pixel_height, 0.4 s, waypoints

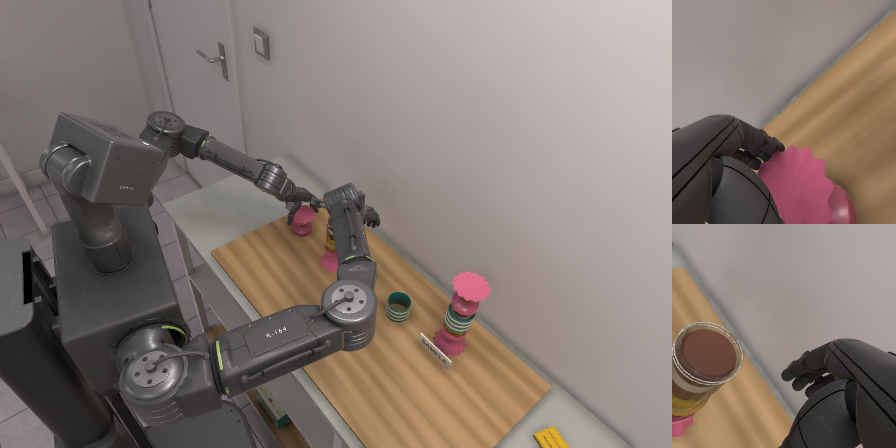R 90 825 829, 1 100 0, 56 -1 83, 78, tips 13 -6 104, 18 84 105, 4 84 105, -10 84 102, -23 83 88. L -57 940 1006, 0 100 0, -76 0 -65, 81, tips 12 10 103, 18 -88 105, 3 -89 106, -11 -90 102, -23 -87 86. Base. Camera 1016, 3 69 72, 100 -4 0

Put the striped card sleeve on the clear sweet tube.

R398290104500497501501t500499500i500500500m500500500r500501500l500501500 L302215076t500500500i500499499m500500500r500501500l500500500 B500500500
